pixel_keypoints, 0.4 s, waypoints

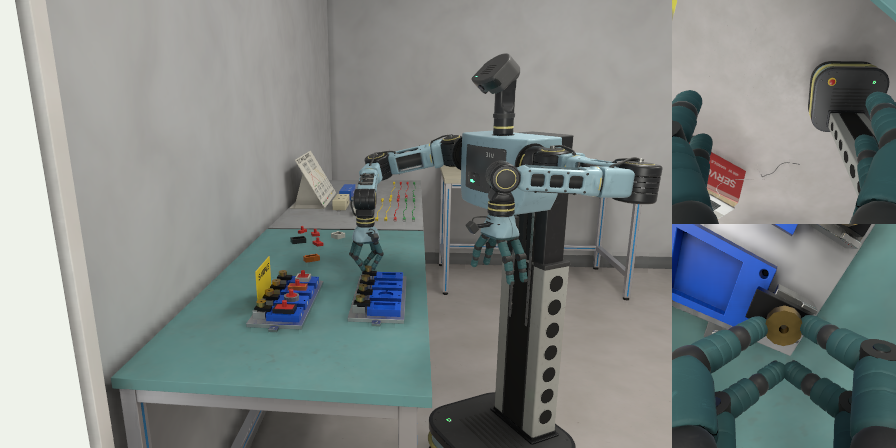R 99 134 1713, 3 97 25, -94 11 -31, 20, tips 18 -18 130, 19 18 131, -19 6 126, -19 -6 126. L 383 106 1234, 3 97 25, -37 -22 90, 112, tips 19 66 131, 19 -66 131, -19 -66 131, -19 66 131. Base. Camera 621, -3 -97 -25

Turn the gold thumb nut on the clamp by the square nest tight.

R534507497537561488532558506t500512496i500481492m500495497r500506497 L662492500 B500500500
